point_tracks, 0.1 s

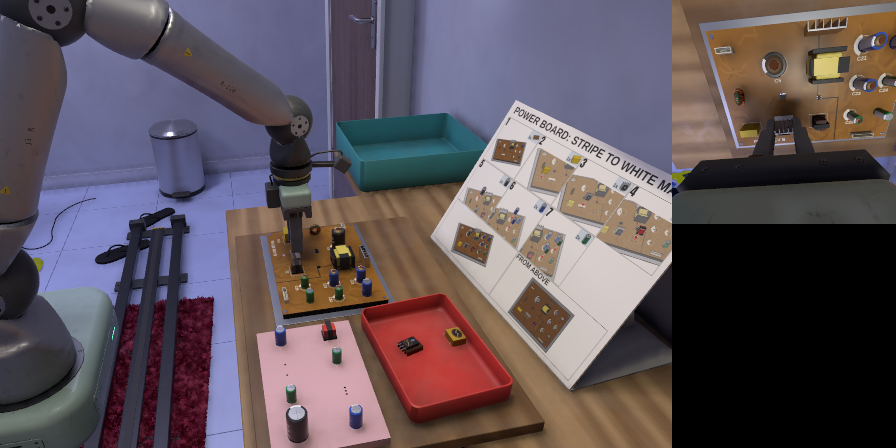R -72 30 972, 1 87 49, 21 48 -85, 23. Base. Camera 561, -1 -87 -49
0: (290.9, 178.4, 0.913)
1: (292.7, 233.7, 0.990)
2: (296.2, 246.0, 0.953)
base: (0.000, 0.000, 0.000)

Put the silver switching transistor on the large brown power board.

0: (290.9, 179.0, 0.913)
1: (292.8, 234.5, 0.990)
2: (296.2, 246.2, 0.955)
